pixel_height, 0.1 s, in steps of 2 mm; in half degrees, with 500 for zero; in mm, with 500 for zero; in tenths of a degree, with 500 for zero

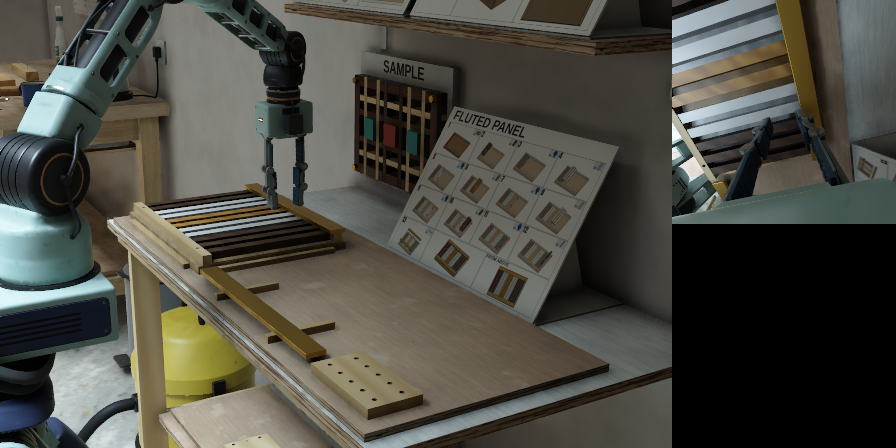R -97 463 1718, 0 100 0, 87 0 49, 42. Base. Camera 1418, 0 29 96, 100 0 0

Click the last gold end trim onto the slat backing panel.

R281202478500500501500
